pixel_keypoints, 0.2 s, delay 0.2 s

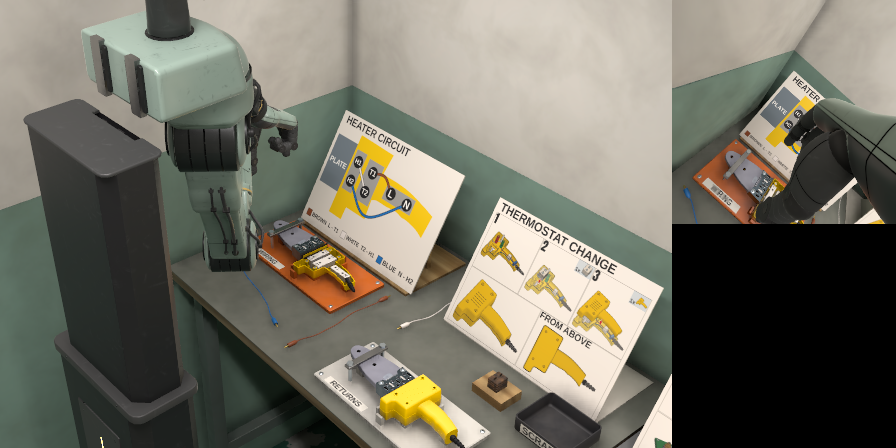R -148 -148 2232, -2 82 57, 66 -41 63, 60, tips 20 1 149, 20 108 150, 8 53 89, -13 48 80. Camera 1396, -1 -84 -55

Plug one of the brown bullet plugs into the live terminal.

R443392489434470493450453488t500517488i501483480m500500500r500500500
